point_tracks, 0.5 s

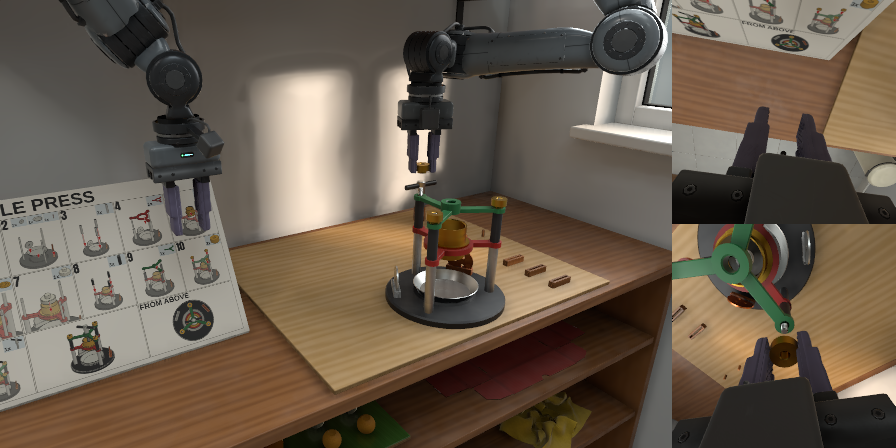R 167 -113 990, 1 93 36, -100 4 -6, 27. L -216 -2 758, 0 94 35, 86 -18 48, 30. Base. Camera 505, -1 -93 -36
0: (424.4, 101.2, 0.946)
1: (433.1, 164.1, 0.991)
2: (409.3, 164.7, 0.988)
10: (180.3, 141.6, 0.716)
11: (205.8, 218.8, 0.770)
12: (172.2, 225.0, 0.746)
base: (0.000, 0.000, 0.000)

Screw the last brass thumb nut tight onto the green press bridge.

0: (423.3, 120.0, 0.961)
1: (424.7, 181.4, 1.004)
2: (414.7, 181.6, 1.003)
10: (180.4, 141.7, 0.716)
11: (205.9, 218.9, 0.770)
12: (172.3, 225.1, 0.746)
